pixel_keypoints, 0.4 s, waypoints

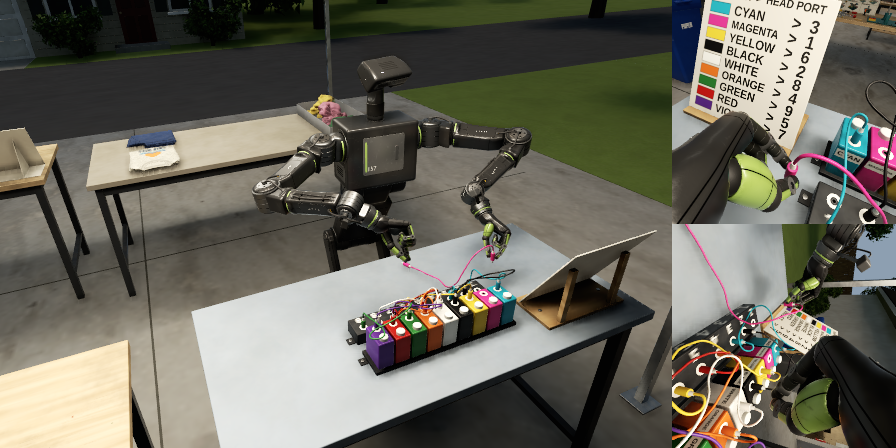R 204 94 1288, 43 89 -16, 82 -31 48, 0, tips 14 38 123, 19 49 125, 6 44 68, -10 41 61, -21 40 55. L 501 97 1437, -25 96 -15, -90 -17 39, 1, tips 15 -36 124, 16 -58 125, 7 -45 63, -10 -43 57, -22 -42 51. Base. Camera 935, -4 -87 -49

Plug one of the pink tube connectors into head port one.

R551492500566550498573545502t500504499i499501500m500500501r500500501l500500501 L663493501654546497657548499t501495498i501505498m500500499r500500500l500500500 B500501500
